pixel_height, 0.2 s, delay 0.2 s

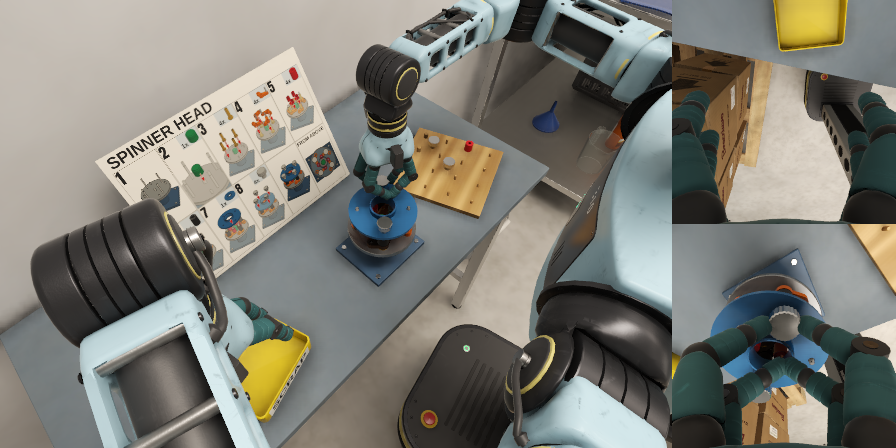R 60 579 473, 3 100 -8, 96 0 29, 17, tips 19 -16 130, 19 17 131, -19 5 126, -19 -4 126. L -128 423 110, 0 100 0, 57 0 82, 112, tips 19 66 131, 19 -66 131, -19 -66 131, -19 66 131. Base. Camera 739, -4 82 56, 100 5 0

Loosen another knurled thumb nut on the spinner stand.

R381183163500551501504t500497500i500503500m500503500r500497500 L229374316500500500500 B500500500
